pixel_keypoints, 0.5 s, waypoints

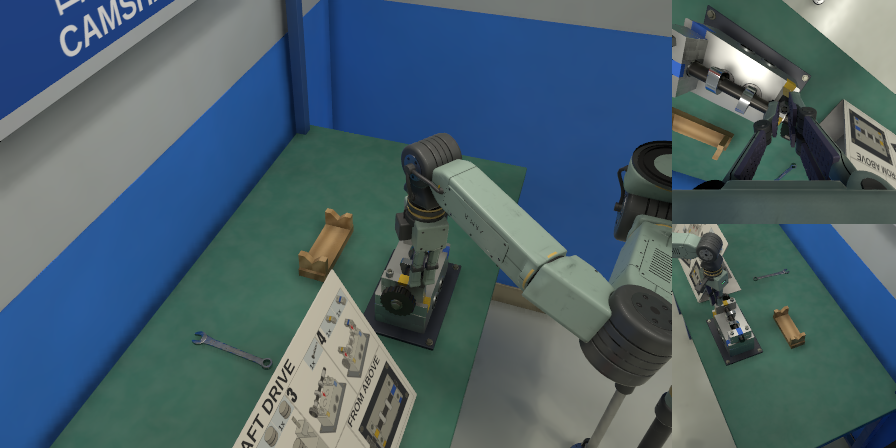R 149 86 1086, 2 74 67, 17 66 -73, 11. Base. Camera 945, -3 -74 -67

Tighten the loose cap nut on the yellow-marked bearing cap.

R588497500589560503577584498 B500500500
